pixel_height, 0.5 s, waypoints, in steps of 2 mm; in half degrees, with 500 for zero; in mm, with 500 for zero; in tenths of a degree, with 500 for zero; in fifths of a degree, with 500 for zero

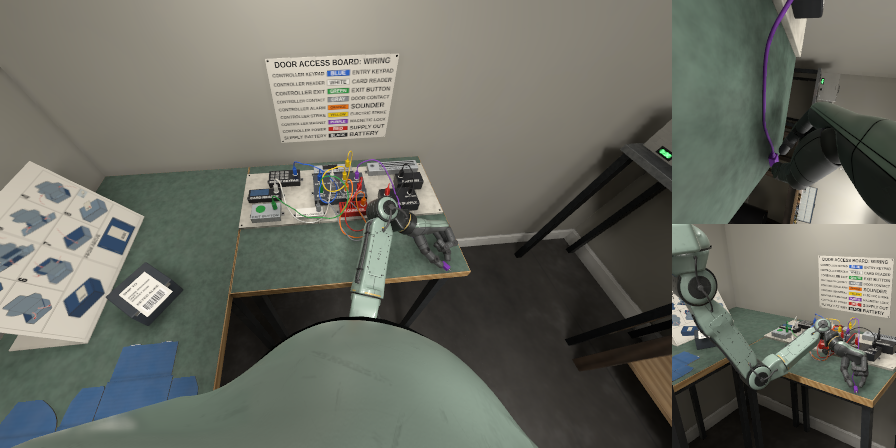R 328 692 386, 48 58 -66, 79 3 61, 6, tips 20 39 148, 21 74 150, 8 52 89, -14 48 78. Base. Head 14 53. Camera 1568, 0 80 60, 100 0 0

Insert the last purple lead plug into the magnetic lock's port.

R442261432500500500505t500498501i499505501m500500501r500500501 B500500500 E499500
